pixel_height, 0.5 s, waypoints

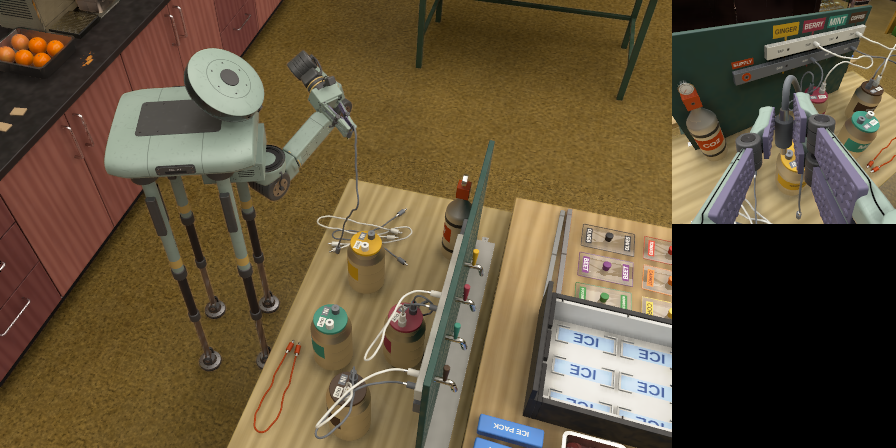R -15 1273 1525, 56 40 -73, -78 -7 -63, 16. Base. Camera 1822, -3 75 67, 100 4 0

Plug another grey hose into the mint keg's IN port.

R351139465503527513485 B500500500
